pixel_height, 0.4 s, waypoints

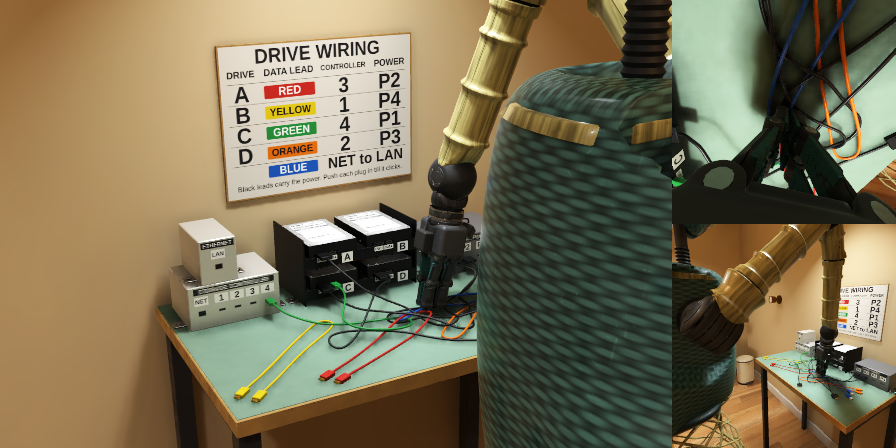R 161 590 1391, -16 98 -7, 42 0 -91, 3. Base. Camera 619, -1 30 95, 100 3 0

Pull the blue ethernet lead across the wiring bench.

R425290046500500500497 B500500500
